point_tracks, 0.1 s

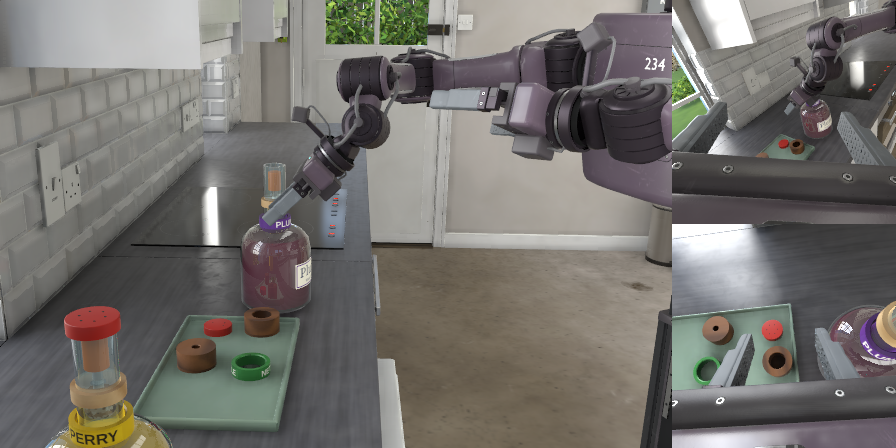R -103 -21 1209, -73 65 23, 6 -27 96, 60. L 164 -132 873, -66 -15 74, 72 17 67, 110. Camera 1441, 1 -96 -28
0: (325.5, 162.2, 1.181)
1: (269.9, 216.6, 1.170)
2: (276.8, 204.4, 1.247)
10: (559.6, 117.3, 0.784)
11: (502.0, 126.8, 0.916)
12: (437.5, 97.8, 0.829)

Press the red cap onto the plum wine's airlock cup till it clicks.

0: (310.5, 192.7, 1.167)
1: (254.5, 248.2, 1.163)
2: (266.0, 233.9, 1.239)
10: (559.1, 118.2, 0.784)
11: (501.7, 127.4, 0.917)
12: (437.1, 98.6, 0.829)
